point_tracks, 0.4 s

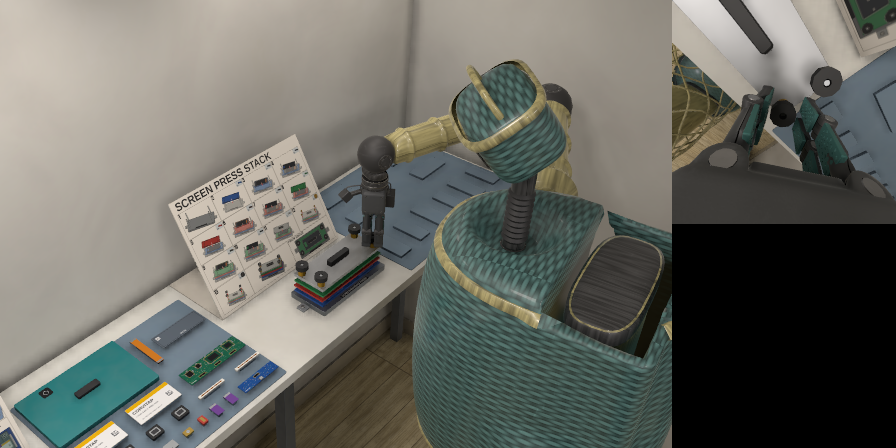R 91 25 1992, 0 81 59, 10 -59 80, 37. Base. Camera 1306, 1 -81 -59
0: (373.5, 193.1, 1.921)
1: (371.2, 240.3, 1.969)
2: (372.8, 226.4, 2.015)
base: (0.000, 0.000, 0.000)

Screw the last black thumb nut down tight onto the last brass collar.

0: (373.5, 193.3, 1.920)
1: (379.9, 238.8, 1.974)
2: (364.0, 228.1, 2.009)
